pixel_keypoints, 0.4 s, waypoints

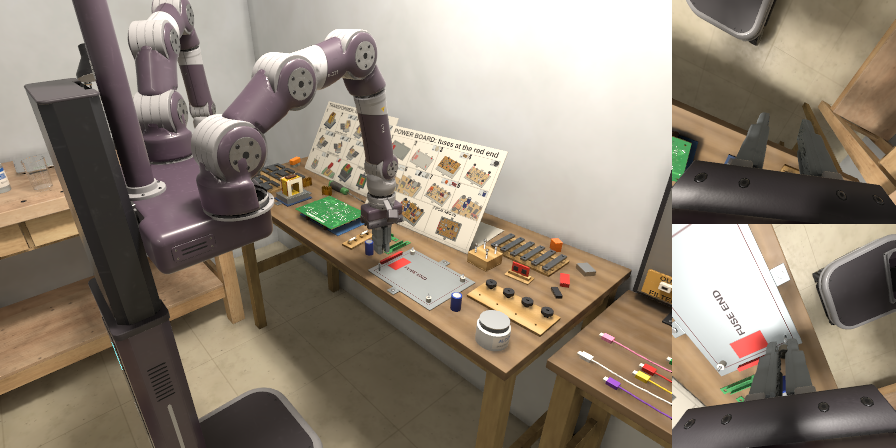R 118 60 1142, 5 89 45, -92 21 -32, 11. L -390 -149 1430, 5 88 46, -81 -23 53, 36. Base. Camera 678, -5 -88 -47

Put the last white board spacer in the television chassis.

R542485519546544517540547521 L373377499373428501387433497 B499501500
